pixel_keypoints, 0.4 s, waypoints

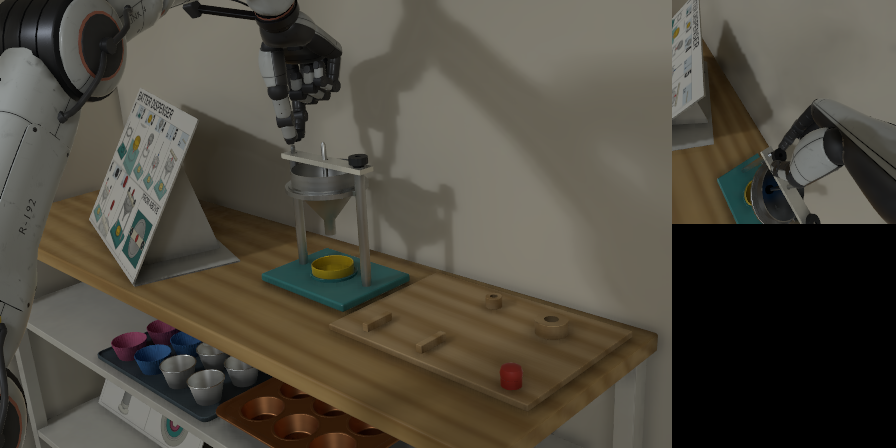R -65 -155 1332, 8 94 33, 30 -34 89, 11, tips 22 43 177, 22 86 178, 10 64 90, -14 60 80, -31 60 72. Camera 539, -8 -94 -33

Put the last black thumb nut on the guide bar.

R447246509452361512457357505t502516496i502485495m500500500r500500500l501499500
